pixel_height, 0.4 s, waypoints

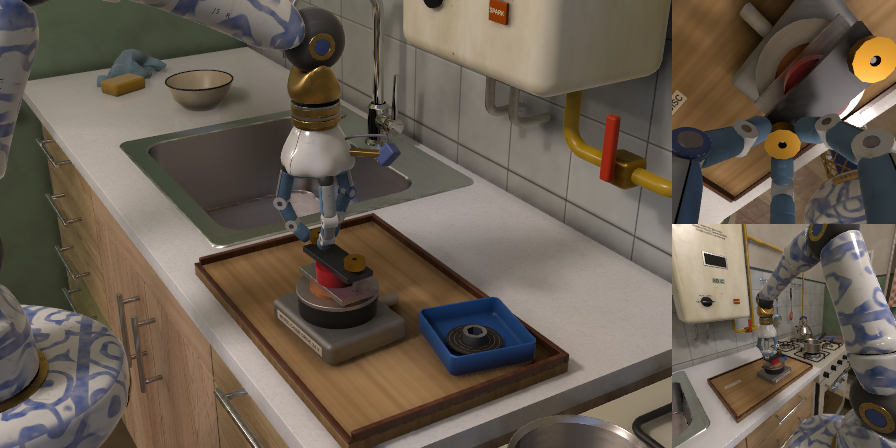R -30 521 1037, 1 100 0, -70 1 -72, 22, tips 0 -19 146, 15 9 146, -18 9 146. Base. Camera 660, -1 44 90, 100 2 0

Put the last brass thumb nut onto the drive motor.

R319232138499443500506t500497500i503501500m498502500 B500500500
